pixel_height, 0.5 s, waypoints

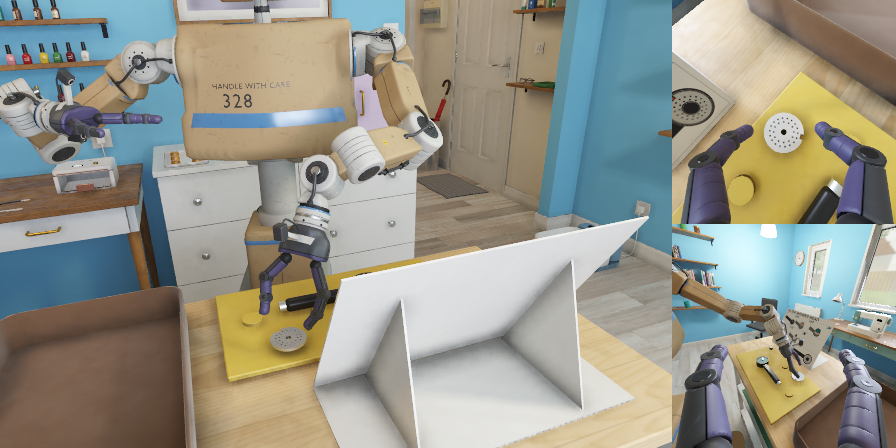R -377 144 843, 95 7 -30, -30 -3 -95, 126, tips 0 -74 146, 0 74 147. L -97 430 664, -28 84 -47, -86 0 50, 72, tips 0 44 146, 0 -44 147. Base. Camera 501, -1 38 92, 100 4 0

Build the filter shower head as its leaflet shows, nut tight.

R126124358500500500500 L288334029498500500499t500500500i500500500 B500500500
